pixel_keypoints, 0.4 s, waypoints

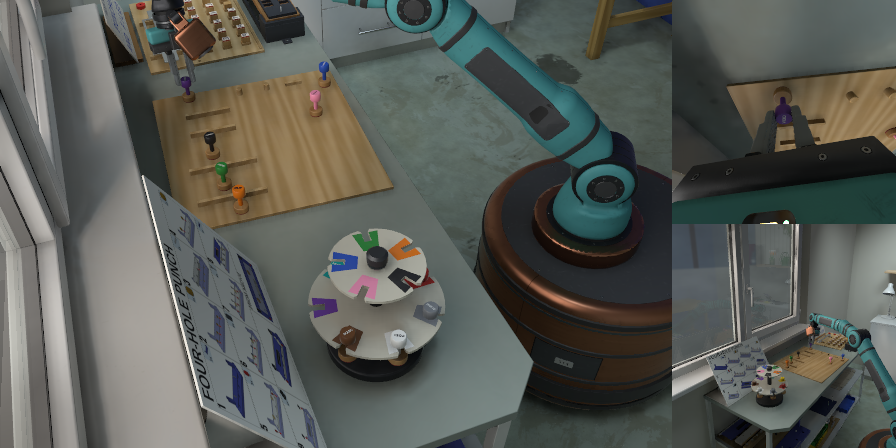R -344 -332 1621, 14 86 49, 91 -31 29, 22. Camera 956, -2 -71 -70

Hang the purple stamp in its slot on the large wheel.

R336190455345274459354270455
